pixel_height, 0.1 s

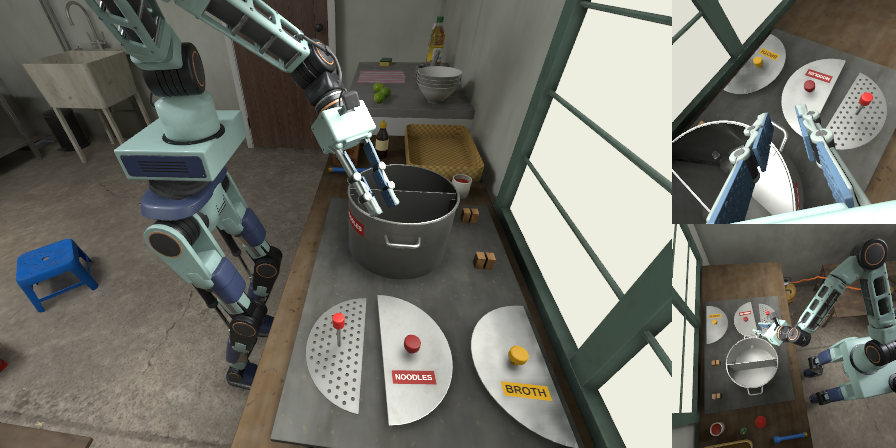R 74 338 490, 44 71 -55, -79 0 -62, 32. Base. Camera 587, -2 63 78, 100 3 0

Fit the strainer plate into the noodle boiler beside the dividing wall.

R371212234499520500504
